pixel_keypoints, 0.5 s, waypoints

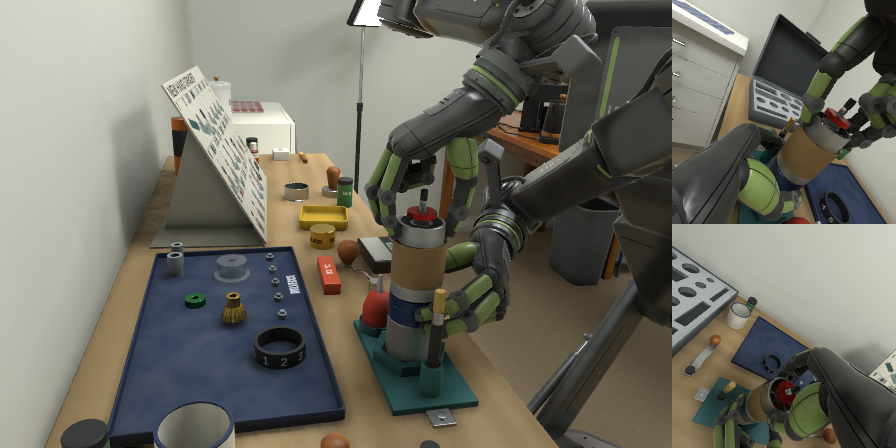R 88 0 534, -4 94 35, -100 -1 -8, 41, tips 15 19 124, 23 76 125, 6 75 125, -10 40 59, -21 40 54. L 88 87 567, -90 43 -13, -29 -34 89, 47, tips 16 -16 124, 24 -78 125, 7 -78 125, -10 -42 56, -22 -42 51. Base. Camera 350, 3 -94 -35

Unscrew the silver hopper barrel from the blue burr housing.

R597322503592490534578510470t501519496i500490498m500489497r499501497l500501498 L672547503570603493590637516t499469492i498518496m500517495r500500500l501501501 B500500500
